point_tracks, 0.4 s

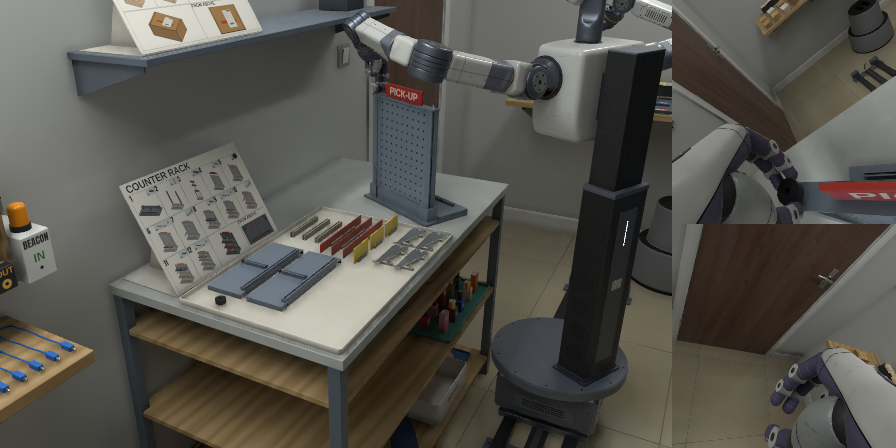R 927 -625 2372, -2 92 40, -50 -35 79, 17, tips 15 31 125, 24 63 125, 6 63 126, -10 40 66, -22 39 59. L 133 -431 2026, 2 91 40, -48 36 -80, 18, tips 15 -30 124, 24 -64 126, 6 -62 125, -10 -43 56, -22 -42 51. Base. Camera 791, -2 -92 -40
0: (592.9, 19.2, 2.324)
1: (591.1, 53.9, 2.358)
2: (582.9, 52.4, 2.387)
3: (0.015, 0.031, 0.125)
4: (0.024, 0.063, 0.125)
5: (0.006, 0.063, 0.126)
6: (-0.010, 0.040, 0.066)
7: (-0.022, 0.039, 0.059)
10: (377.6, 46.9, 1.978)
11: (374.8, 87.2, 2.011)
12: (379.9, 84.9, 2.042)
13: (0.015, -0.030, 0.124)
14: (0.024, -0.064, 0.126)
15: (0.006, -0.062, 0.125)
16: (-0.010, -0.043, 0.056)
17: (-0.022, -0.042, 0.051)
base: (0.000, 0.000, 0.000)

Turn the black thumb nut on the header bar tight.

0: (592.9, 19.1, 2.324)
1: (591.1, 53.8, 2.358)
2: (583.0, 52.4, 2.386)
3: (0.015, 0.030, 0.124)
4: (0.024, 0.062, 0.125)
6: (-0.010, 0.040, 0.065)
7: (-0.021, 0.039, 0.059)
10: (377.6, 47.3, 1.978)
11: (376.2, 87.9, 2.006)
12: (378.5, 85.0, 2.046)
13: (0.015, -0.025, 0.124)
14: (0.024, -0.068, 0.126)
15: (0.006, -0.066, 0.125)
17: (-0.021, -0.042, 0.051)
